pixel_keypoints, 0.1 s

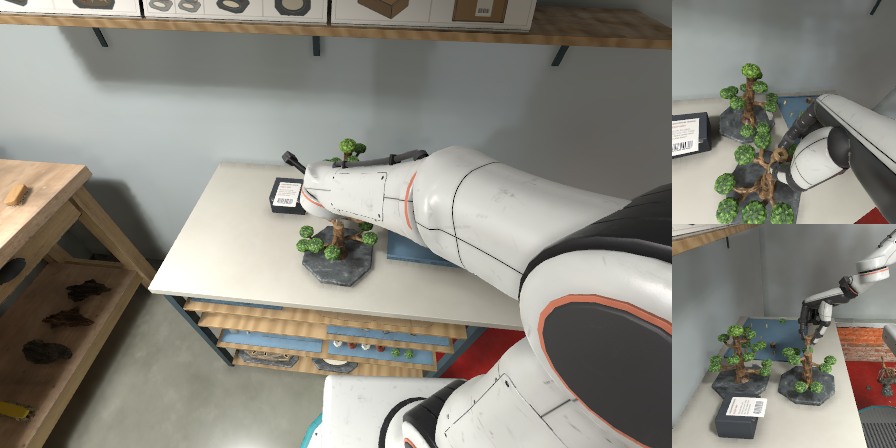R 10 -38 782, -23 42 88, 71 -54 44, 10, tips 22 44 177, 22 88 178, 10 64 89, -15 60 80, -31 59 72. Base. Camera 786, 0 -65 -76

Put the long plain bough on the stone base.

R516443503500482505506476499t501514496i502488496m500500500r500500500l501500500 B500500500
